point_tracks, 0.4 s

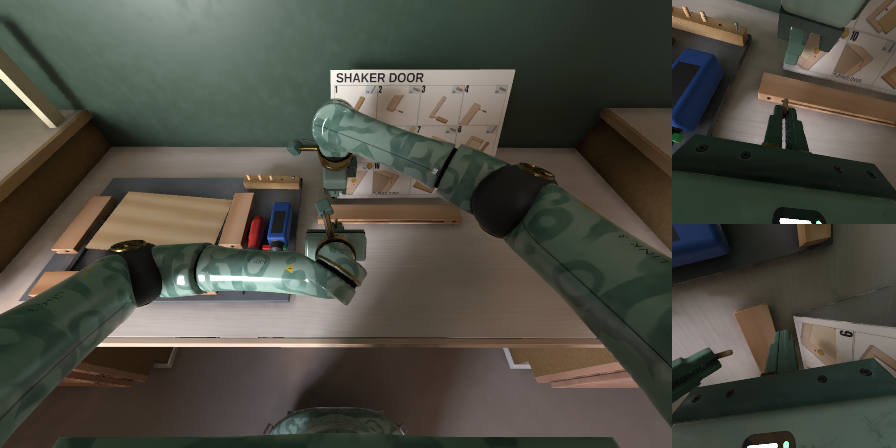R -3 -81 621, -1 43 90, 0 -90 43, 0. L 0 9 568, 0 -32 95, 100 0 0, 6. Base. Head 0 53. Camera 1270, 0 -60 -80
0: (334.3, 158.2, 0.513)
1: (334.0, 193.7, 0.617)
2: (334.0, 186.8, 0.625)
10: (334.7, 249.0, 0.454)
11: (340.7, 227.0, 0.568)
12: (329.1, 227.0, 0.568)
base: (0.000, 0.000, 0.000)
head: (0.000, 0.922)

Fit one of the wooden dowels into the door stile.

0: (335.3, 158.1, 0.513)
1: (334.7, 193.6, 0.617)
2: (334.7, 186.7, 0.625)
10: (335.7, 249.0, 0.454)
11: (340.0, 227.0, 0.568)
12: (331.2, 226.9, 0.568)
base: (0.000, 0.033, -0.004)
head: (-0.001, 0.922)
